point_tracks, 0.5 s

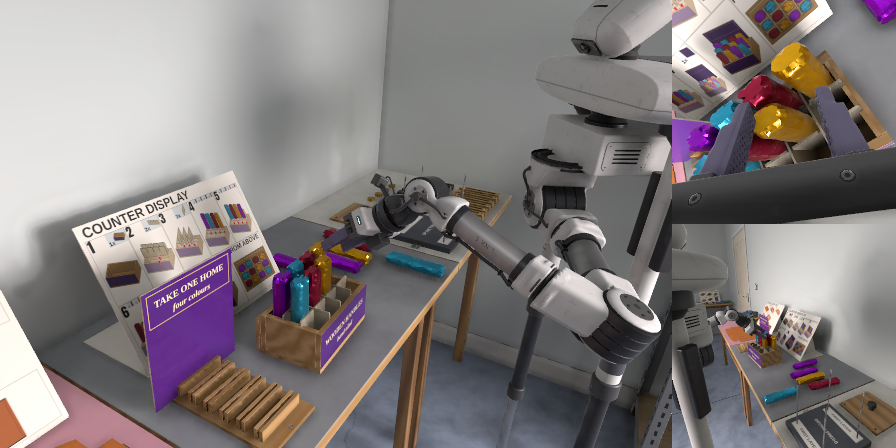R 3 43 988, -71 43 56, 65 8 76, 51. Base. Camera 633, 3 -91 -40
0: (381.2, 218.9, 0.921)
1: (324.8, 243.3, 0.961)
2: (347.4, 245.0, 1.015)
base: (0.000, 0.000, 0.000)

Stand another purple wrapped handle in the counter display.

0: (379.8, 212.6, 0.952)
1: (325.5, 232.8, 1.001)
2: (350.1, 245.7, 1.040)
